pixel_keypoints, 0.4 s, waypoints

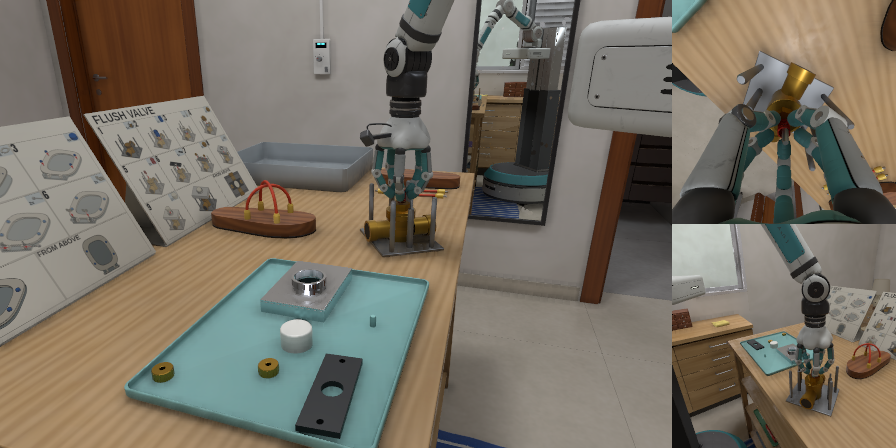R 133 -67 932, 1 94 35, 26 -34 90, 26, tips 0 -21 146, 20 -6 146, 12 17 147, -13 18 146, -20 -7 146. Base. Camera 372, -1 -94 -35

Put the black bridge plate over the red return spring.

R568324482564421479567412486t500500500i500500500m500501500r500500500l500500500
